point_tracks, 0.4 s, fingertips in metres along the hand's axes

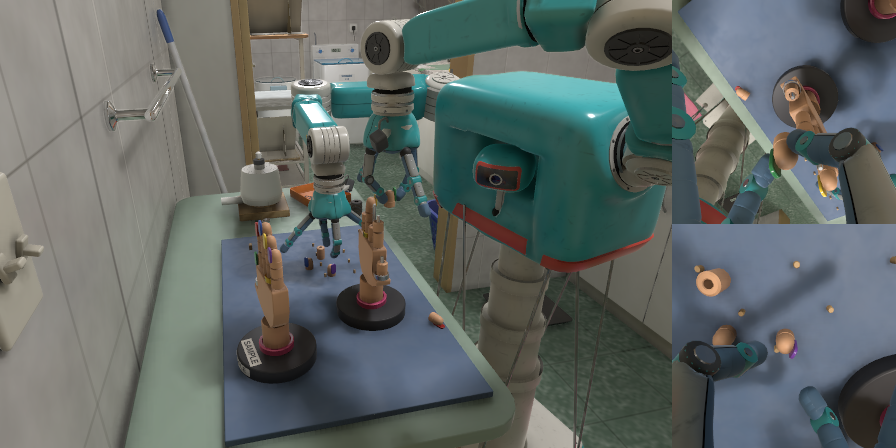R -12 47 985, 1 91 41, 30 39 -87, 35, tips 0 -24 123, 96 0 108, 0 24 123, -96 0 109. L 83 -45 736, 2 91 41, -88 21 -42, 12, tips 0 12 122, 85 0 117, 0 -13 122, -85 0 117. Base. Camera 526, -1 -91 -41
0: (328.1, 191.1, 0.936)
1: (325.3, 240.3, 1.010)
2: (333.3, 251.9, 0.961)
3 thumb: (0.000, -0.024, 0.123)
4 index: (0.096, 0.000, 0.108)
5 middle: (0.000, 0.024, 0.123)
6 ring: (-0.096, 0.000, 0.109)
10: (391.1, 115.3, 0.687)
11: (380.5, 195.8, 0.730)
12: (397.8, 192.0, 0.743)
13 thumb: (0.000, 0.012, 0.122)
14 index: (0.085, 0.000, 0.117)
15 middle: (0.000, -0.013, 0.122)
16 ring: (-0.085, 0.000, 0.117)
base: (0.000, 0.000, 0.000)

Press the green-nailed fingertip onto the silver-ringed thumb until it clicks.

0: (328.1, 191.2, 0.936)
1: (325.3, 240.4, 1.009)
2: (333.3, 252.0, 0.961)
5 middle: (0.000, 0.025, 0.123)
6 ring: (-0.095, 0.000, 0.109)
10: (384.5, 162.0, 0.714)
11: (377.3, 236.1, 0.759)
12: (387.8, 233.4, 0.768)
13 thumb: (0.000, -0.006, 0.111)
14 index: (0.085, 0.000, 0.118)
15 middle: (0.000, 0.013, 0.105)
base: (0.000, 0.000, -0.001)
